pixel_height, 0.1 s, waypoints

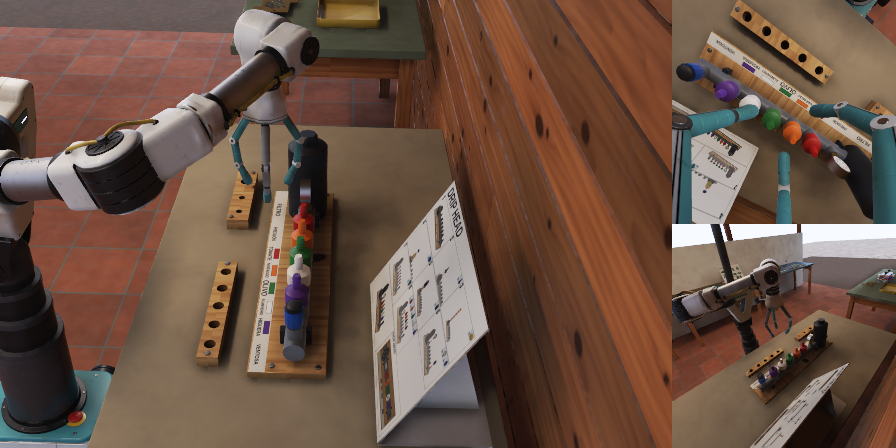R -112 754 1228, 0 100 0, -6 0 100, 69, tips 0 -41 199, 35 21 199, -36 21 199. Base. Camera 1024, 1 56 83, 100 -2 0

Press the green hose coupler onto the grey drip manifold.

done
